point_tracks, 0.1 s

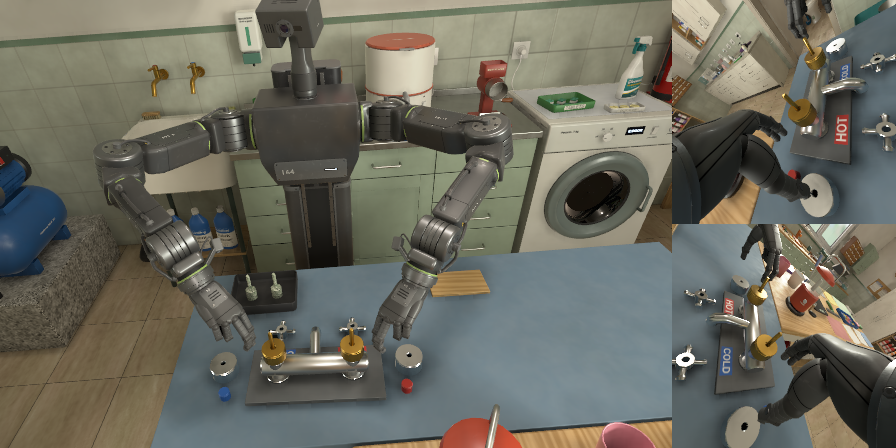R -191 206 784, 6 82 57, 78 32 -53, 68, tips 13 -1 104, 19 79 105, 5 80 105, -8 34 55, -18 33 50. L 109 207 790, 6 82 57, 71 -44 56, 68, tips 13 1 104, 20 -79 106, 5 -80 105, -9 -34 55, -18 -33 50. Base. Camera 735, -6 -82 -57
0: (220.0, 285.6, 0.716)
1: (218.8, 321.9, 0.808)
2: (249.3, 343.2, 0.761)
3: (0.013, -0.001, 0.104)
4: (0.019, 0.079, 0.105)
5: (0.005, 0.080, 0.105)
6: (-0.008, 0.034, 0.055)
7: (-0.018, 0.033, 0.050)
10: (393.9, 285.4, 0.722)
11: (406.4, 318.6, 0.815)
12: (377.3, 345.7, 0.766)
13: (0.013, 0.001, 0.104)
14: (0.020, -0.079, 0.106)
15: (0.005, -0.080, 0.105)
16: (-0.009, -0.034, 0.055)
17: (-0.018, -0.033, 0.050)
base: (0.000, 0.000, 0.000)

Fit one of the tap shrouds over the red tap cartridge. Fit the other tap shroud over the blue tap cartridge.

0: (209.3, 302.4, 0.745)
1: (210.4, 334.6, 0.839)
2: (237.0, 357.8, 0.789)
3: (0.013, -0.001, 0.105)
7: (-0.017, 0.033, 0.050)
10: (408.9, 293.9, 0.741)
11: (419.4, 325.2, 0.835)
12: (391.9, 352.3, 0.785)
16: (-0.009, -0.034, 0.056)
